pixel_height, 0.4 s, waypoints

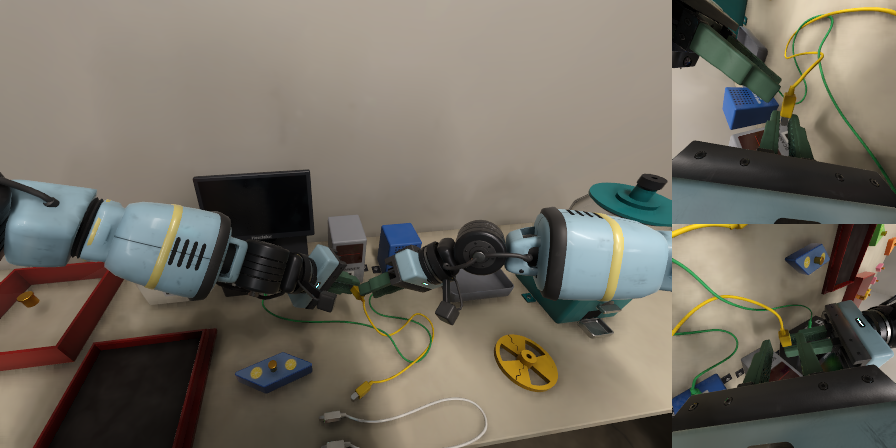R 70 428 336, -72 68 14, -68 -64 -36, 33. L 28 446 363, 68 64 35, -57 77 -30, 13. Base. Camera 558, 0 62 78, 100 0 0

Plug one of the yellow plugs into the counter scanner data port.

R360293112500500501500 L349284113500500500487 B500500500
